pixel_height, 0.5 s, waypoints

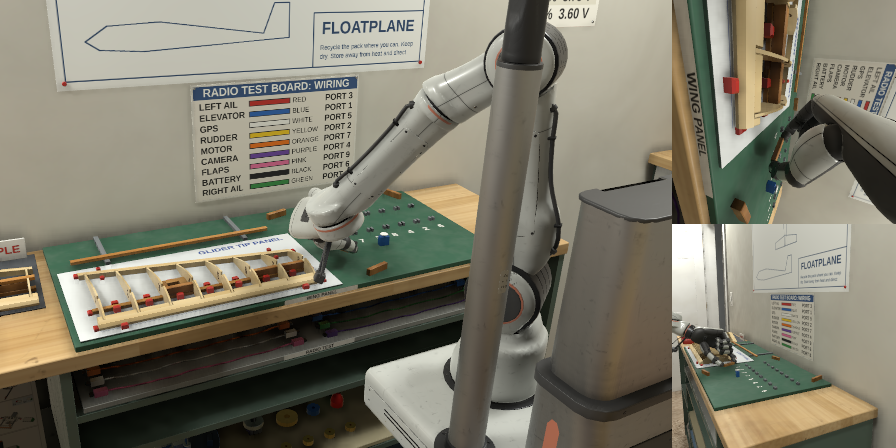R 28 625 1343, 49 58 65, -80 1 60, 29, tips 21 32 177, 21 103 179, 9 62 97, -14 58 86, -31 57 78. Camera 669, 2 40 92, 100 -4 0

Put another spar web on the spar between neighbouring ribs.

R337234062478481514485t500504499i500495499m500500501r500500500l501500500
